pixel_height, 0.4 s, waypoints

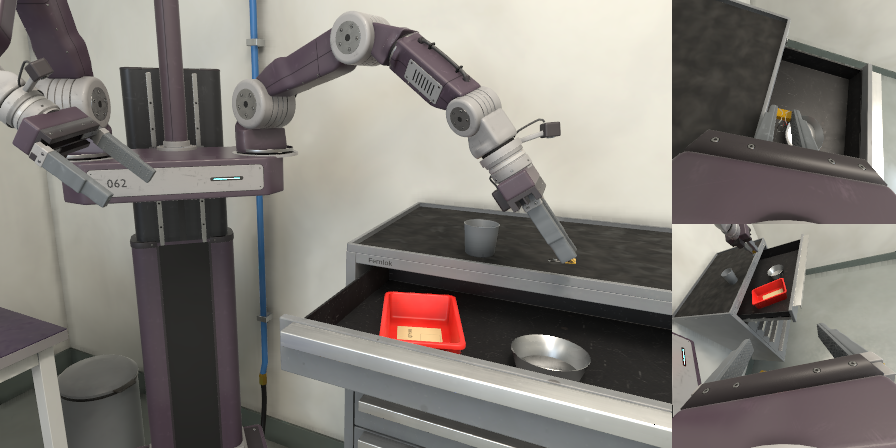R -317 129 744, 79 61 -6, -17 12 -98, 110. L 360 232 747, 54 80 -26, -43 -1 -90, 24. Camera 403, 0 25 97, 100 0 0

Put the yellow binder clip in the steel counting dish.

R124182274500500500500 L544317085504516505496
